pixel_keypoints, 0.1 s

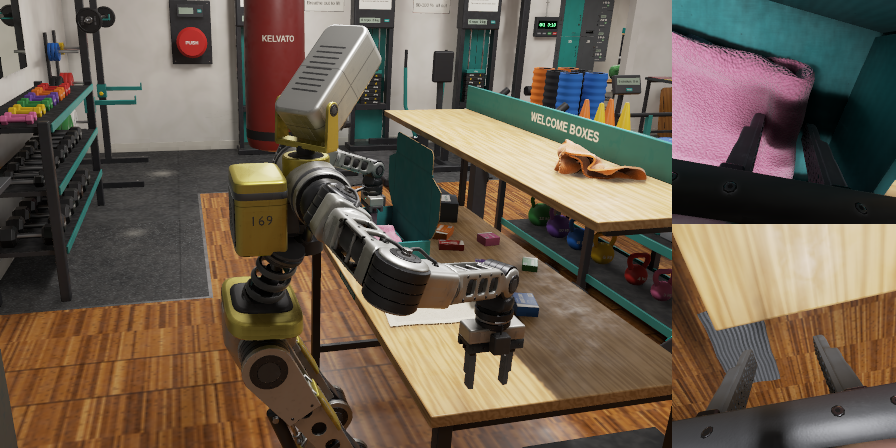R 286 295 1202, -2 94 33, 97 -6 23, 59. L 119 12 2168, -2 95 33, -24 -32 92, 39. Base. Camera 750, 2 -94 -33

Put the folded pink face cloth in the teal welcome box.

R654645500 L535454500531498503537509498 B500500500
